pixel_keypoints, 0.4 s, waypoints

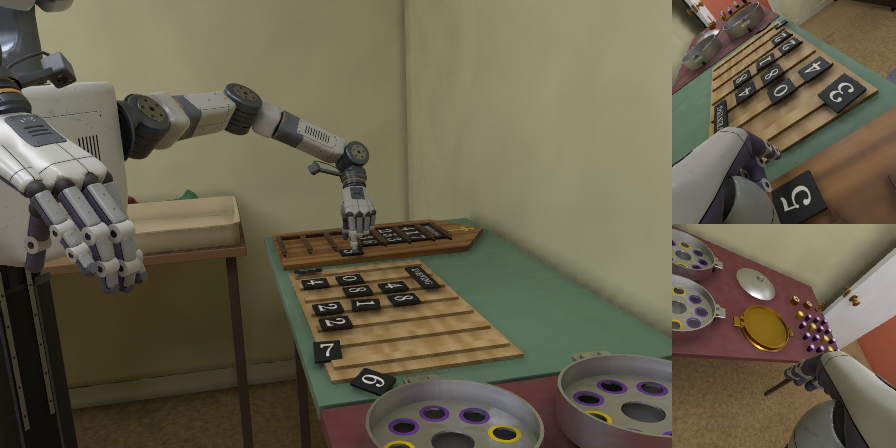R -225 37 570, 5 97 25, 90 6 -43, 96, tips 15 -12 123, 21 106 124, 4 106 125, -13 107 122, -28 104 102. L 36 45 1607, -6 97 23, -19 -24 95, 70, tips 15 12 123, 16 -102 125, 6 -44 74, -10 -40 66, -22 -39 59. Base. Camera 488, -5 -97 -25

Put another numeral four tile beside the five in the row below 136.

R225358500 L517454496511517492517529506t500483501i499511500m500500500r500500499l500500500 B500500500
